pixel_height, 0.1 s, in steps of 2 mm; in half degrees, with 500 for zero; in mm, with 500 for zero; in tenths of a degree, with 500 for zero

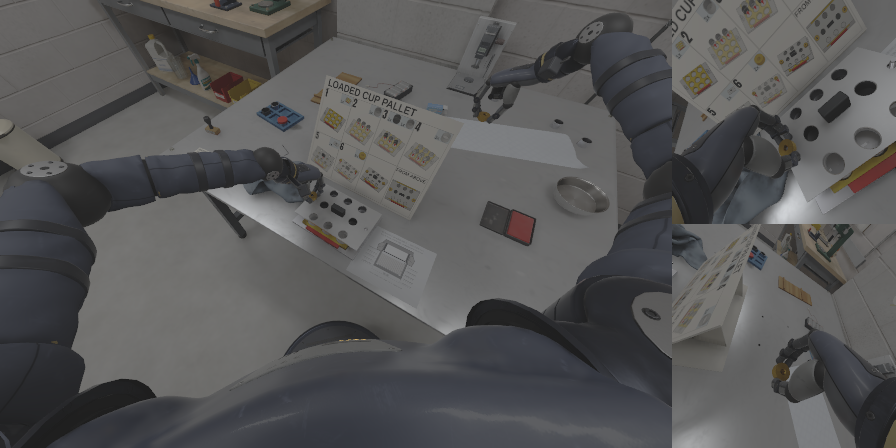R 407 372 573, 0 100 0, -60 0 80, 23, tips 15 27 124, 24 64 125, 6 66 125, -10 42 56, -22 41 51. L -74 558 442, 0 100 0, -69 0 -73, 20, tips 23 -28 124, 24 -64 125, 5 -64 125, -10 -43 56, -22 -42 51. Base. Camera 1356, 0 86 51, 100 0 0

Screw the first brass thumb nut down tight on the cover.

R484113492500500500485t501511497i499495499m500495498r500499500l501499501 L311194399500487500504t500502500i501497500m500497500r500500500l500500500 B500500500
